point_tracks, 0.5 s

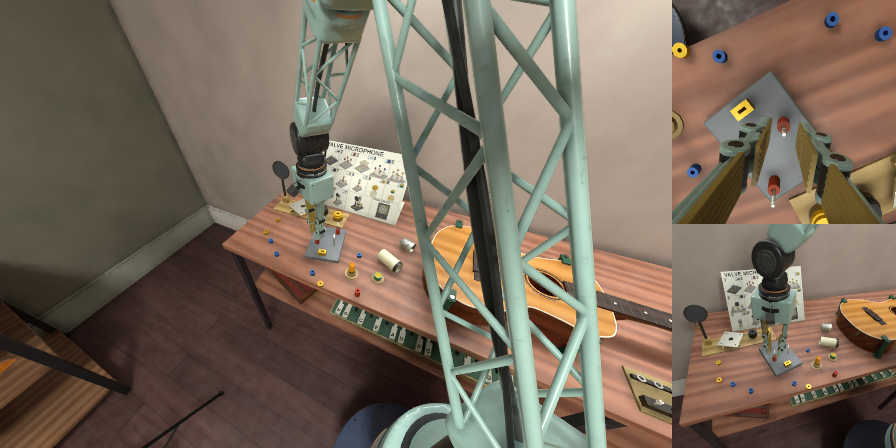R -72 21 820, 0 74 67, -56 -56 61, 32. Base. Head -5 42. Camera 653, 0 -74 -67
0: (313.4, 202.5, 0.739)
1: (319.1, 233.0, 0.804)
2: (311.9, 224.7, 0.836)
base: (0.000, 0.000, 0.000)
head: (-0.080, 0.733)

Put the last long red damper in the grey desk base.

0: (329.3, 210.3, 0.672)
1: (334.0, 243.1, 0.736)
2: (323.3, 235.0, 0.763)
